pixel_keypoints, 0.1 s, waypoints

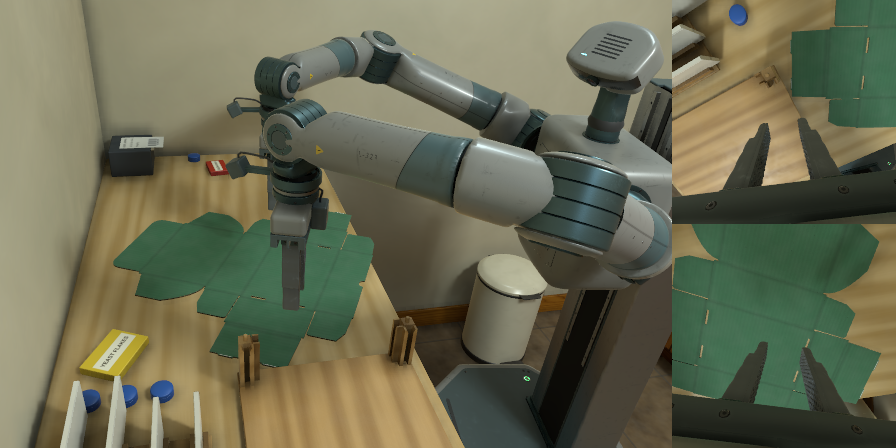R -127 -54 1195, -6 86 51, 8 -50 86, 45. L -64 103 853, -6 86 50, 10 -50 86, 39. Base. Camera 711, 7 -86 -51

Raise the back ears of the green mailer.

R436389541433472544440455534 L419476596423558582416582598 B500501500
